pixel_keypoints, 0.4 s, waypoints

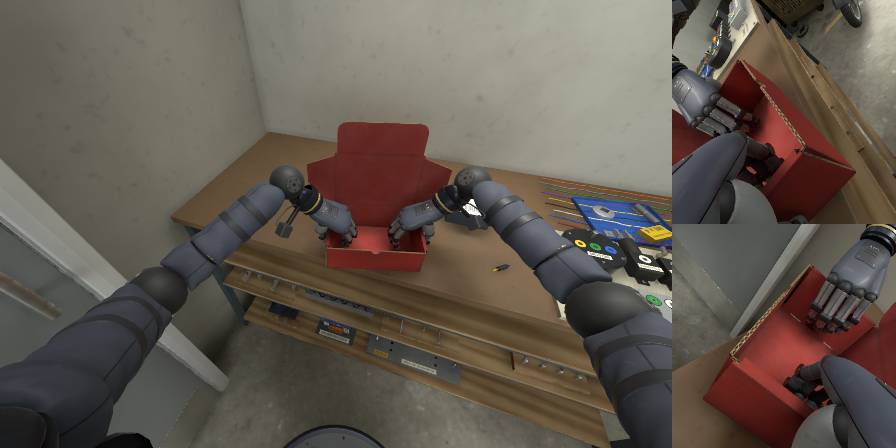R 199 55 693, 2 70 71, -100 -1 4, 50, tips 15 14 124, 21 79 125, 4 79 125, -13 80 122, -27 82 109. L -2 44 686, 1 53 85, -98 -16 11, 32, tips 17 -22 124, 21 -70 124, 4 -69 124, -12 -69 122, -28 -71 109. Base. Head 8 45. Camera 1366, 0 -71 -71

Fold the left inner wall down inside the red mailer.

R579485515586533511557534513t500499500i501508501m500503501r500500500l500500500 L499486507494521504505524507t500484497i499507499m500504499r500502500l500503500 B500500500
